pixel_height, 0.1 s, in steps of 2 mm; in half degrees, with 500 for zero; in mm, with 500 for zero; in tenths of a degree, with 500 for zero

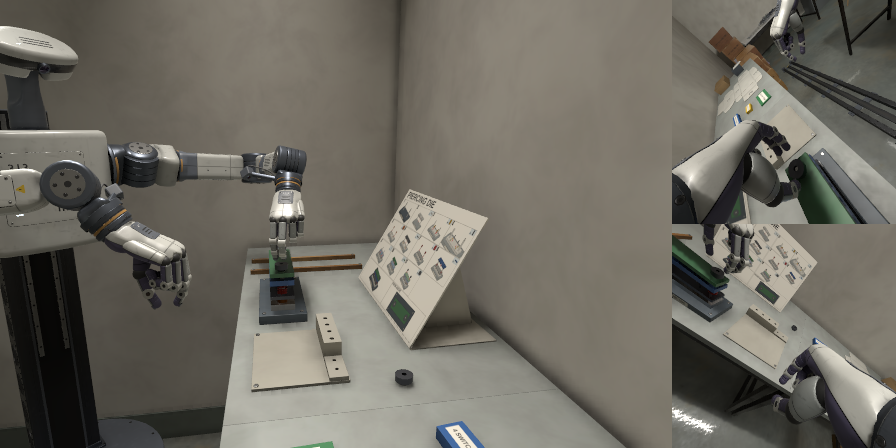R -276 269 640, 5 100 1, 99 -5 14, 8, tips 15 30 124, 15 63 125, 7 43 74, -10 40 66, -22 39 59. L -127 267 924, 0 100 0, -3 0 100, 45, tips 16 -17 124, 24 -76 126, 6 -77 125, -10 -40 66, -22 -39 59. Base. Camera 1209, 0 22 98, 100 0 0

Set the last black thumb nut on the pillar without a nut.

R167298470500500500499t500500500i500500500m500500500r500500499l500500500 L280249471500500500501t500500500i500499500m500500500r500500500l500500500 B500500500
